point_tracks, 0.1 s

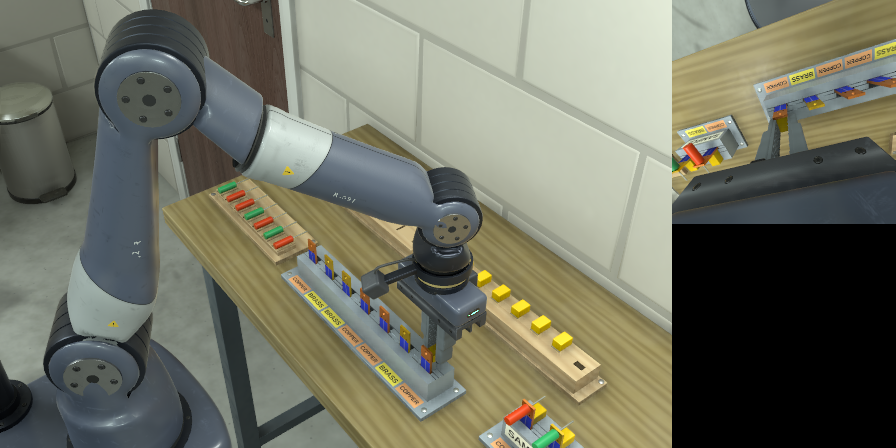R 129 156 1007, 4 78 63, -57 -50 66, 14. Base. Camera 827, -4 -78 -62
0: (440.5, 276.3, 0.932)
1: (445.5, 354.1, 0.996)
2: (428.1, 338.0, 1.018)
base: (0.000, 0.000, 0.000)

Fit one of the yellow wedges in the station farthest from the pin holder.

0: (440.0, 283.3, 0.939)
1: (441.5, 356.8, 1.008)
2: (431.3, 347.3, 1.021)
